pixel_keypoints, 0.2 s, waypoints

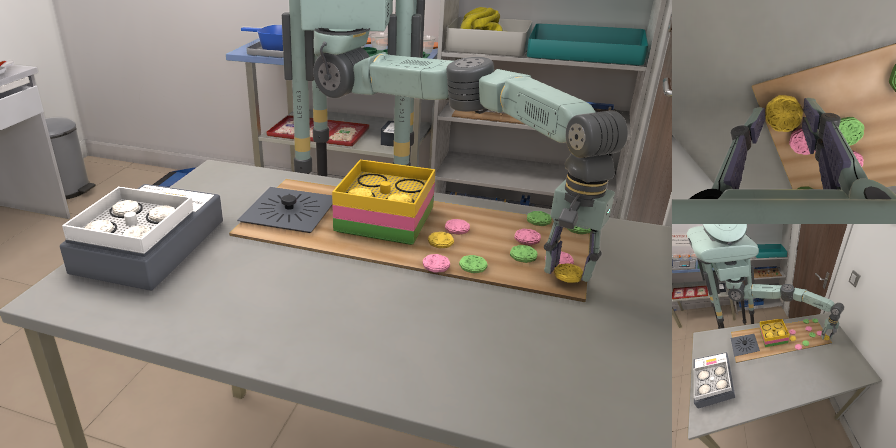R 414 72 1106, 2 87 49, -80 -28 53, 49. Base. Camera 656, -2 -87 -49

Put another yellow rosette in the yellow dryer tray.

R726443511734540514699526507 B500500500
